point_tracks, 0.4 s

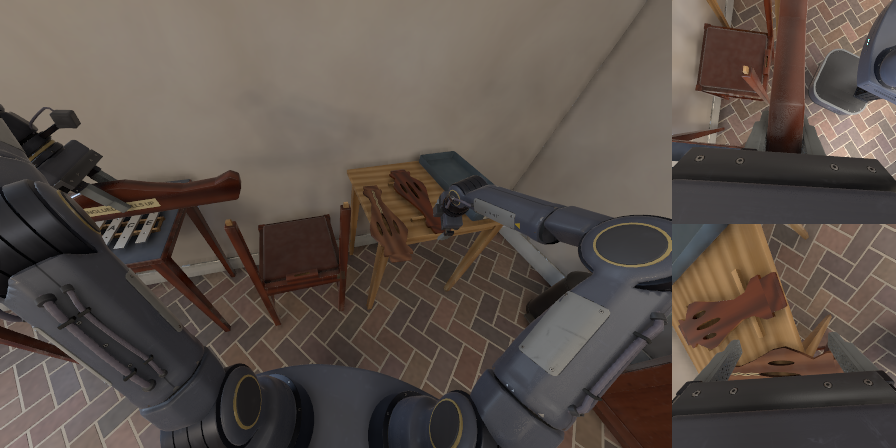R 361 -11 777, 12 31 94, -6 95 -31, 110. L -456 -52 484, 44 53 72, 25 70 -67, 32. Base. Camera 694, 0 -69 -72
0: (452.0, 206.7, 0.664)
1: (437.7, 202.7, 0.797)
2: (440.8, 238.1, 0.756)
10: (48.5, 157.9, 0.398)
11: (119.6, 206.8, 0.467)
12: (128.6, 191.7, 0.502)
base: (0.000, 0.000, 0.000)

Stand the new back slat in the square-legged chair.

0: (452.4, 206.8, 0.665)
1: (438.0, 202.8, 0.799)
2: (441.1, 238.2, 0.758)
10: (49.6, 156.5, 0.397)
11: (123.3, 201.0, 0.477)
12: (126.9, 195.1, 0.491)
base: (0.052, -0.060, 0.128)
